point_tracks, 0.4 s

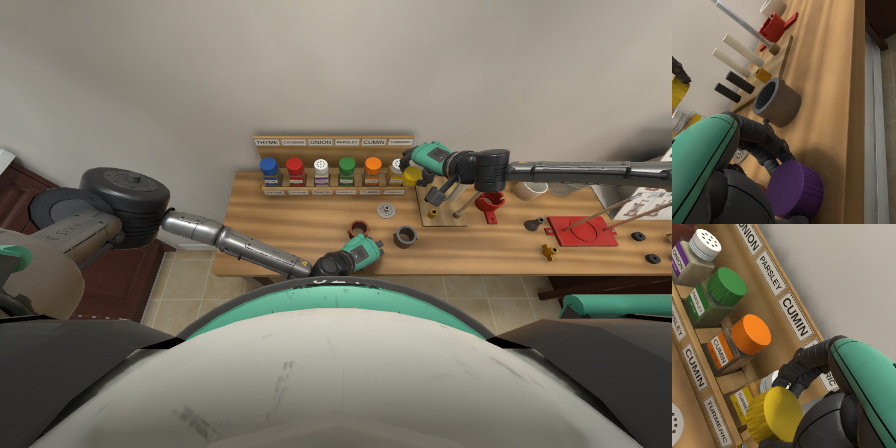R 209 -135 613, 0 19 98, -58 -80 15, 40, tips 14 18 124, 24 73 125, 6 74 125, -10 43 56, -22 42 51. L 84 94 636, 9 17 98, -84 54 -2, 40, tips 13 -19 124, 24 -74 125, 6 -73 125, -10 -40 63, -21 -39 57. Base. Head 0 63. Camera 1433, 0 -44 -90
0: (429.6, 151.6, 0.495)
1: (418.3, 182.0, 0.608)
2: (404.5, 165.2, 0.617)
3: (0.014, 0.018, 0.124)
4: (0.024, 0.073, 0.125)
5: (0.006, 0.074, 0.125)
6: (-0.010, 0.043, 0.056)
7: (-0.022, 0.042, 0.051)
10: (366.4, 254.6, 0.518)
11: (355.5, 261.8, 0.635)
12: (373.4, 250.4, 0.636)
13: (0.013, -0.019, 0.124)
14: (0.024, -0.074, 0.125)
15: (0.006, -0.073, 0.125)
16: (-0.010, -0.040, 0.063)
17: (-0.021, -0.039, 0.057)
base: (0.000, 0.000, 0.000)
head: (-0.002, 1.100)

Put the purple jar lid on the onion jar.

0: (431.4, 137.3, 0.501)
1: (414.8, 166.8, 0.617)
2: (400.4, 158.8, 0.617)
3: (0.017, 0.048, 0.117)
4: (0.022, 0.058, 0.122)
5: (0.006, 0.060, 0.121)
6: (-0.010, 0.044, 0.056)
10: (363.0, 230.3, 0.459)
11: (351.8, 242.6, 0.575)
12: (362.8, 229.4, 0.581)
13: (0.017, -0.047, 0.117)
14: (0.023, -0.060, 0.122)
15: (0.006, -0.058, 0.120)
16: (-0.010, -0.040, 0.059)
17: (-0.021, -0.040, 0.053)
